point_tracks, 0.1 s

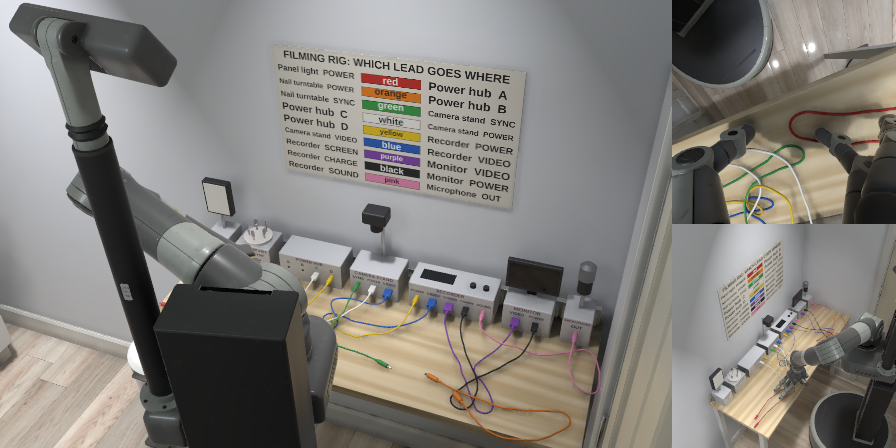R -187 305 1792, 11 76 64, -66 -43 62, 81, tips 0 -51 174, 30 121 160, 0 53 178, -30 121 160. Base. Camera 1312, -6 -81 -59
0: (252.0, 311.4, 1.715)
1: (273.0, 354.5, 1.761)
2: (249.4, 333.2, 1.823)
3: (0.000, -0.051, 0.174)
4: (0.030, 0.121, 0.160)
5: (0.000, 0.053, 0.178)
6: (-0.030, 0.121, 0.160)
base: (0.000, 0.000, 0.000)

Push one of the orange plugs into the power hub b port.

0: (250.7, 310.6, 1.717)
1: (269.4, 351.6, 1.770)
2: (249.2, 333.1, 1.822)
3: (0.000, -0.044, 0.175)
4: (0.030, 0.113, 0.166)
5: (0.000, 0.045, 0.178)
6: (-0.030, 0.113, 0.166)
